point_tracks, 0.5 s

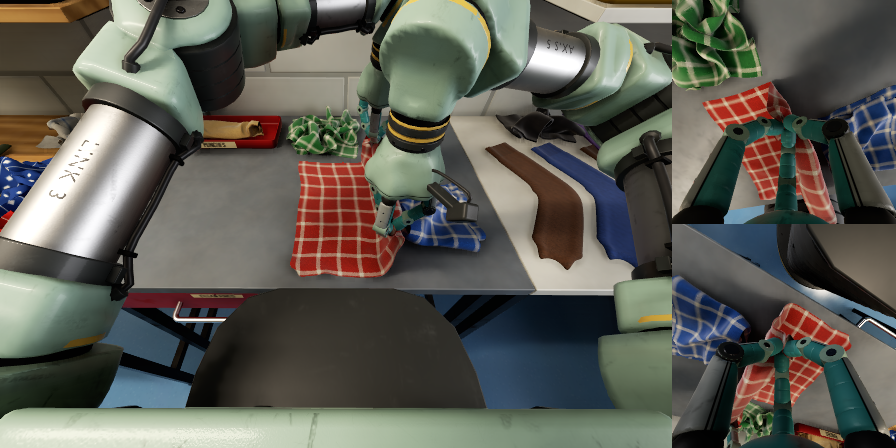R 84 0 387, 0 62 78, -100 -2 2, 2, tips 0 -10 143, 5 5 142, -10 2 143. L 85 -196 542, 0 46 89, 98 -16 9, 2, tips 0 8 143, 2 -8 143, -11 1 144. Base. Head 0 52. Camera 1204, 0 -62 -79
0: (406.3, 158.9, 0.293)
1: (396.4, 223.0, 0.387)
2: (382.1, 222.6, 0.387)
3: (0.000, -0.010, 0.143)
4: (0.005, 0.005, 0.142)
5: (-0.010, 0.002, 0.143)
10: (384.1, 78.3, 0.435)
11: (379.2, 131.7, 0.543)
12: (369.4, 133.0, 0.541)
13: (0.000, 0.008, 0.143)
14: (0.002, -0.008, 0.143)
15: (-0.011, 0.001, 0.144)
base: (0.000, 0.000, 0.000)
head: (0.002, 0.900)

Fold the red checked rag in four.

0: (372.2, 175.1, 0.314)
1: (375.2, 232.0, 0.408)
2: (352.5, 231.7, 0.408)
3: (0.000, 0.009, 0.130)
4: (-0.017, -0.010, 0.123)
5: (0.017, -0.010, 0.122)
10: (359.9, 91.0, 0.460)
11: (364.3, 141.0, 0.566)
12: (346.2, 143.5, 0.561)
13: (0.000, -0.011, 0.130)
14: (-0.020, 0.012, 0.121)
15: (0.020, 0.012, 0.120)
